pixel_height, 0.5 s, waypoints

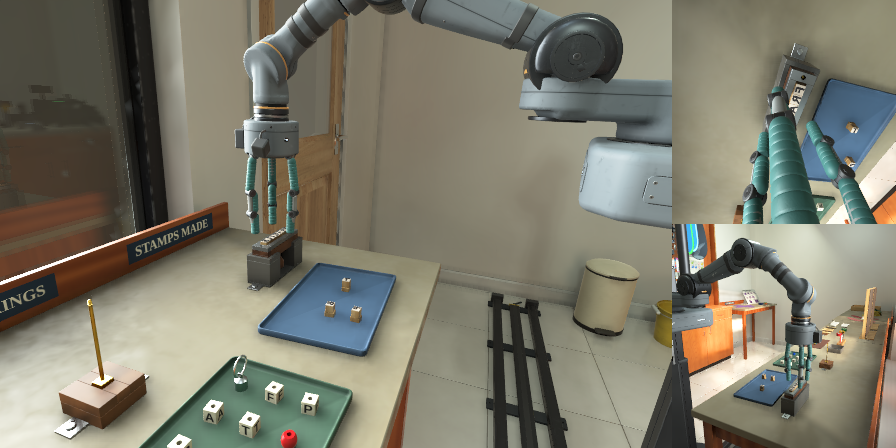R -116 239 747, 0 100 0, 77 0 63, 62. Base. Camera 342, 1 30 95, 100 -4 0

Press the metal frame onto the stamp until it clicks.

R302182192500500500500 B500500500
